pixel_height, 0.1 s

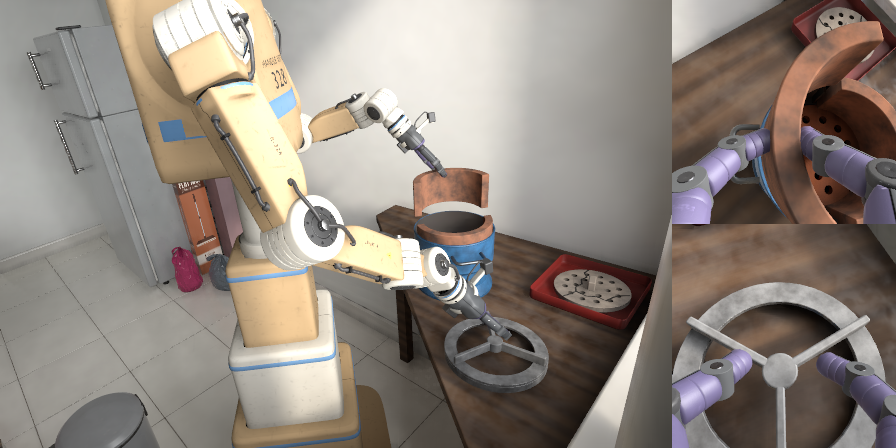R 256 594 700, 61 77 21, 32 0 -95, 43, tips 0 -30 146, 0 30 147. L 233 398 1086, 61 78 -13, 8 -22 -97, 11, tips 0 15 145, 0 -13 146. Base. Camera 682, -5 43 90, 99 11 0

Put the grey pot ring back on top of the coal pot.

R493323088500500500501t500500500i500501500 L439170286499500500489t500470483i500541472 B500500500
